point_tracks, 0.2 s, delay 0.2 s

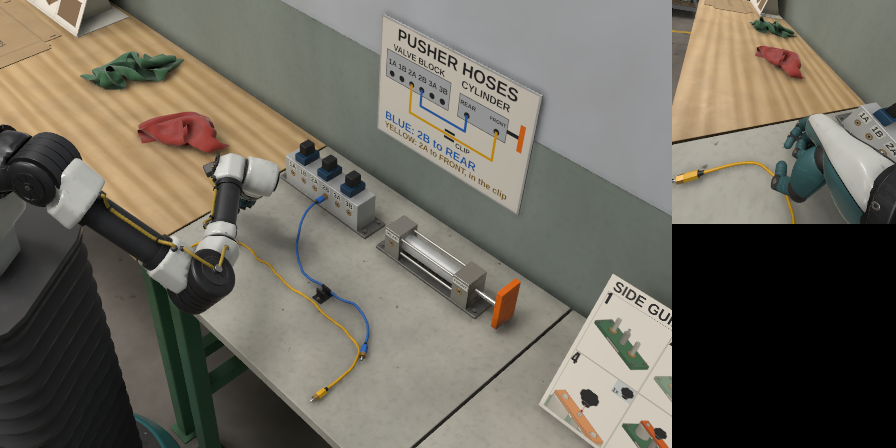R -250 -21 1918, -36 75 56, -7 -62 78, 10, tips 18 29 107, 17 65 108, 6 44 74, -10 40 66, -22 39 60. Base. Camera 1361, 0 -73 -68
0: (242.3, 173.5, 1.851)
1: (226.6, 218.1, 1.906)
2: (226.9, 210.0, 1.930)
3: (0.018, 0.029, 0.107)
4: (0.017, 0.065, 0.108)
5: (0.006, 0.044, 0.074)
6: (-0.010, 0.040, 0.066)
7: (-0.022, 0.039, 0.060)
base: (0.000, 0.000, 0.000)

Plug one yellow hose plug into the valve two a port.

0: (217.6, 182.8, 1.849)
1: (205.2, 230.7, 1.894)
2: (199.8, 223.0, 1.914)
3: (0.017, 0.028, 0.107)
6: (-0.010, 0.040, 0.065)
7: (-0.021, 0.039, 0.060)
